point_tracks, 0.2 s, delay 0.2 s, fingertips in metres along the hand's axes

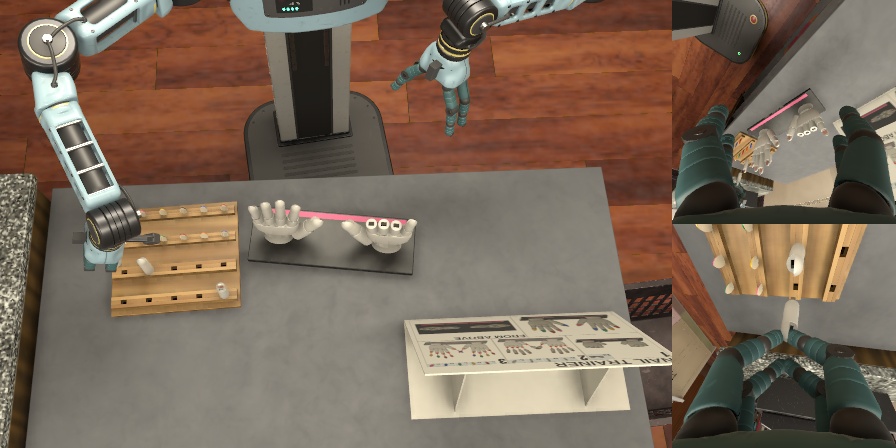R -441 49 1359, -40 23 89, 7 97 -22, 0, tips 19 -7 130, 19 9 130, -19 5 130, -19 -4 130. L 170 -223 1337, -18 52 84, 71 66 -25, 112, tips 18 66 131, 19 -66 131, -19 -66 131, -19 66 131. Base. Camera 1445, 0 -36 -93
0: (105.0, 235.9, 1.252)
1: (97.2, 244.4, 1.361)
2: (97.1, 255.0, 1.357)
3 thumb: (0.019, -0.007, 0.130)
4 index: (0.019, 0.009, 0.130)
5 middle: (-0.019, 0.005, 0.130)
6 ring: (-0.019, -0.004, 0.130)
10: (449.0, 54.2, 1.237)
11: (455.3, 123.5, 1.320)
12: (402.0, 78.8, 1.354)
13 thumb: (0.018, 0.066, 0.131)
14 index: (0.019, -0.066, 0.131)
15 middle: (-0.019, -0.066, 0.131)
16 ring: (-0.019, 0.066, 0.131)
base: (0.000, 0.000, 0.000)

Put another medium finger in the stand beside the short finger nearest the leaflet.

0: (135.1, 214.8, 1.207)
1: (132.3, 227.4, 1.320)
2: (128.4, 237.6, 1.313)
3 thumb: (0.019, 0.019, 0.113)
4 index: (0.019, -0.030, 0.100)
5 middle: (-0.019, -0.031, 0.100)
6 ring: (-0.019, 0.032, 0.099)
10: (449.0, 54.0, 1.237)
11: (455.4, 123.3, 1.320)
12: (402.0, 78.6, 1.354)
base: (0.000, 0.000, 0.001)
